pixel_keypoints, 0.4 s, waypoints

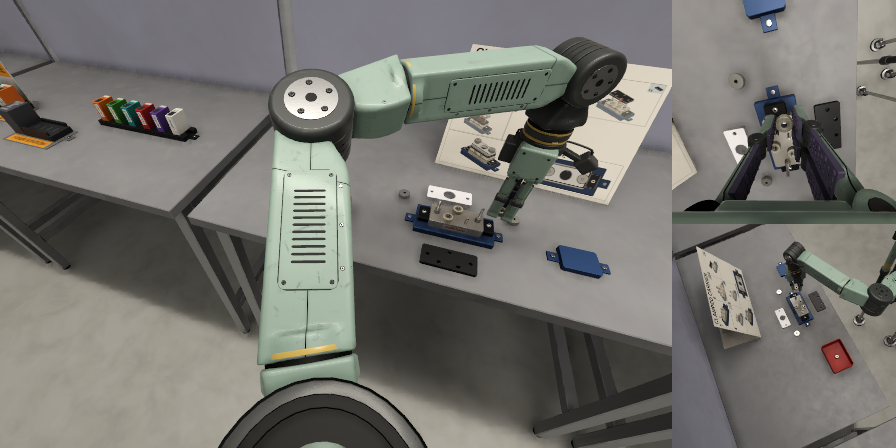R 326 -34 569, 1 68 73, -51 63 -58, 20. Camera 498, 0 -68 -73

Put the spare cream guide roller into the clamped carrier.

R663388530640462515638471535
